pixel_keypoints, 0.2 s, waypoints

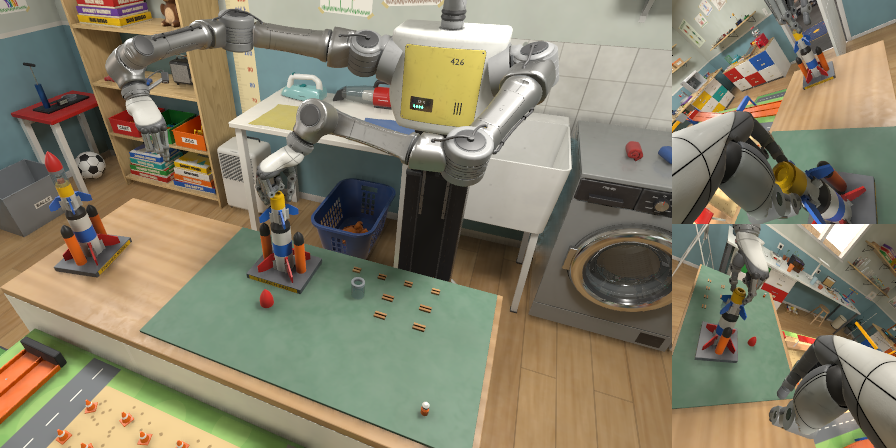R -452 -183 1108, 1 80 60, 53 50 -69, 4, tips 16 36 134, 17 65 136, 6 47 80, -11 43 71. L -148 -66 1063, 2 81 59, 95 -19 23, 23, tips 14 -24 134, 17 -78 136, 7 -48 67, -11 -47 60. Base. Camera 830, -1 -81 -59

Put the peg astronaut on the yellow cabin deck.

R316329500t500500500i500500500m500500500r500500499 L436396500450458501430462499t499504500i499496500m500500507r500503507 B500500500
